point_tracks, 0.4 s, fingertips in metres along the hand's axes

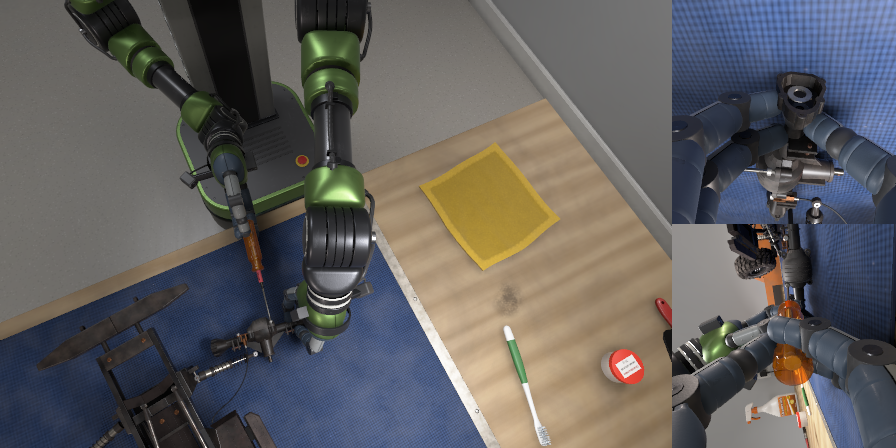R -151 10 699, 29 93 -22, -7 24 97, 1, tips 0 -10 144, 12 -1 144, -12 17 145. L -64 153 682, -38 32 87, 30 93 -21, 9, tips 0 20 144, 12 -9 145, -12 -4 145. Camera 722, 6 -36 -93
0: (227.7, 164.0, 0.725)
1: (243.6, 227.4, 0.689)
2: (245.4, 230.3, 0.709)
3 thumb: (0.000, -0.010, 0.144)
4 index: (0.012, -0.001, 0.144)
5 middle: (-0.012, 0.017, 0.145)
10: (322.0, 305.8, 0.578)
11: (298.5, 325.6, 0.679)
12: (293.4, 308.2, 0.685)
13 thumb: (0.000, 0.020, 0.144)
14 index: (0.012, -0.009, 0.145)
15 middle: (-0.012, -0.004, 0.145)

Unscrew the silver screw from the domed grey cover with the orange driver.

0: (227.3, 163.6, 0.726)
1: (244.0, 226.8, 0.691)
2: (243.9, 229.9, 0.710)
3 thumb: (0.000, 0.012, 0.132)
4 index: (0.012, 0.001, 0.145)
5 middle: (-0.012, -0.020, 0.122)
10: (321.8, 305.9, 0.579)
11: (297.6, 322.8, 0.681)
12: (294.2, 310.8, 0.685)
13 thumb: (0.000, -0.013, 0.127)
14 index: (0.012, 0.025, 0.120)
15 middle: (-0.012, 0.018, 0.133)
